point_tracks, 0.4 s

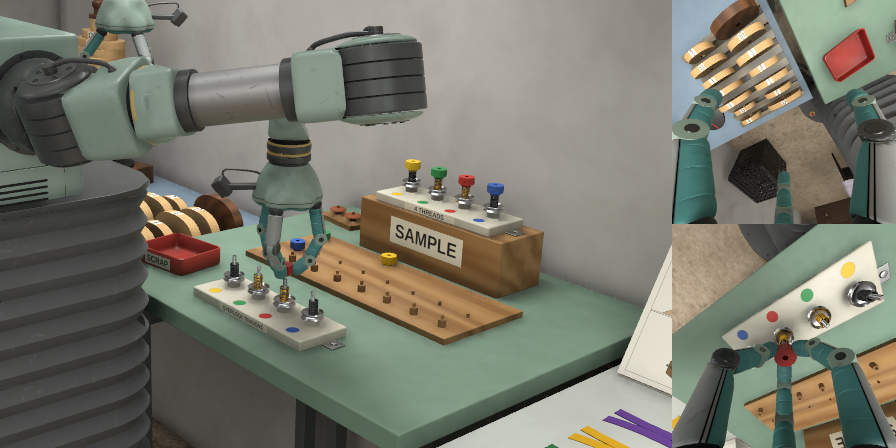R -70 58 1400, -4 95 30, 34 -27 90, 18, tips 0 -16 146, 17 9 146, -13 8 145. L -356 -236 1709, -4 95 30, 67 25 -70, 142, tips 0 82 147, 71 -41 147, -71 -41 147. Base. Camera 559, 4 -95 -30
0: (287.1, 181.2, 1.365)
1: (279.2, 268.7, 1.384)
2: (289.7, 260.5, 1.417)
3: (0.000, -0.016, 0.146)
4: (0.017, 0.009, 0.146)
5: (-0.013, 0.008, 0.145)
10: (123.8, 11.9, 1.673)
11: (150.9, 91.3, 1.652)
12: (101.2, 76.7, 1.766)
13: (0.000, 0.082, 0.147)
14: (0.071, -0.041, 0.147)
15: (-0.071, -0.041, 0.147)
base: (0.000, 0.000, 0.000)

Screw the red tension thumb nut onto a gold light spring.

0: (288.0, 186.8, 1.366)
1: (282.1, 272.4, 1.392)
2: (288.5, 267.4, 1.412)
3: (0.000, -0.003, 0.139)
4: (-0.002, -0.001, 0.135)
5: (0.004, -0.001, 0.135)
